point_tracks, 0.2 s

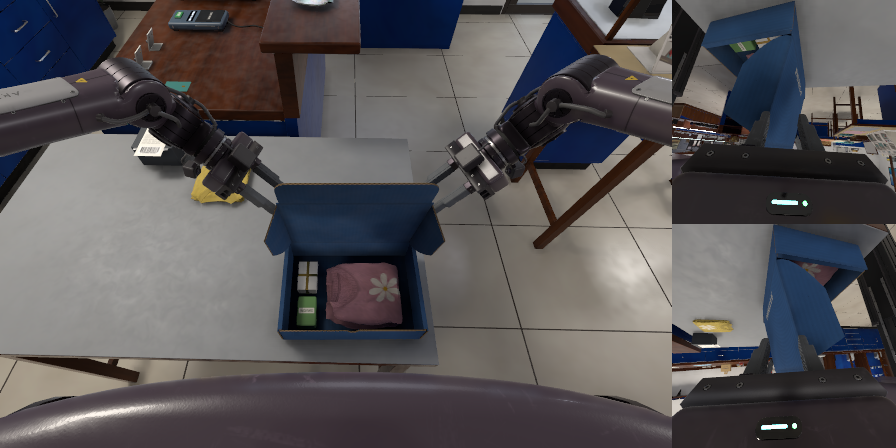R 177 -50 594, -71 56 43, 30 79 -53, 40. L -111 -49 593, 71 56 43, 30 -79 53, 40. Base. Head 0 57. Camera 715, 0 -54 -84
0: (487.4, 155.4, 0.543)
1: (421.7, 185.0, 0.610)
2: (436.4, 209.0, 0.578)
10: (220.8, 155.5, 0.542)
11: (282.3, 185.2, 0.609)
12: (269.5, 209.2, 0.577)
base: (0.000, 0.000, 0.000)
head: (-0.001, 1.000)

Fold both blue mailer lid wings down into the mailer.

0: (486.0, 155.8, 0.543)
1: (420.2, 185.0, 0.610)
2: (434.6, 208.9, 0.578)
10: (222.4, 155.9, 0.541)
11: (283.9, 185.3, 0.608)
12: (271.5, 209.2, 0.577)
